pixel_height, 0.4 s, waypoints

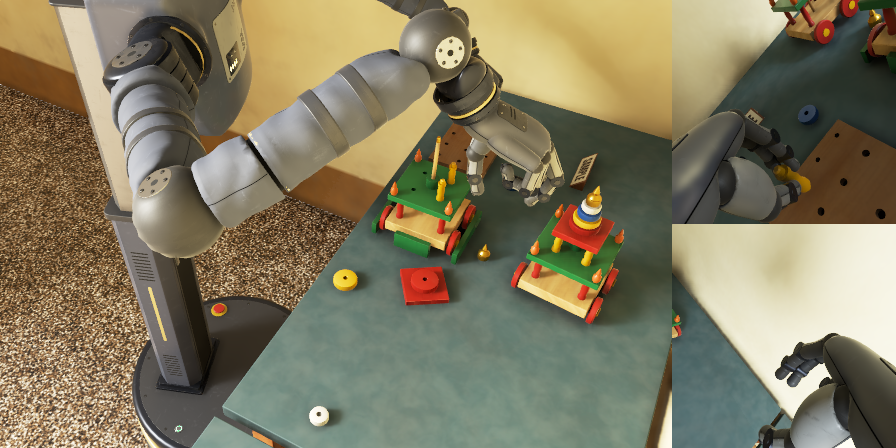R 207 565 616, 0 100 0, 99 0 -15, 48, tips 15 16 124, 23 78 125, 6 79 125, -10 40 66, -21 39 59. L 345 995 1348, 8 99 -9, -63 11 77, 6, tips 16 -36 124, 24 -58 125, 6 -57 125, -10 -40 60, -21 -40 54. Base. Camera 1101, 0 71 70, 100 0 0

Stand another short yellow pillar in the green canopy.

R504188536500500500501t500500500i500500500m500499500r500501500l501500500 L475110162499478500494t501490497i499504498m499504498r500499497l500500497 B500500500
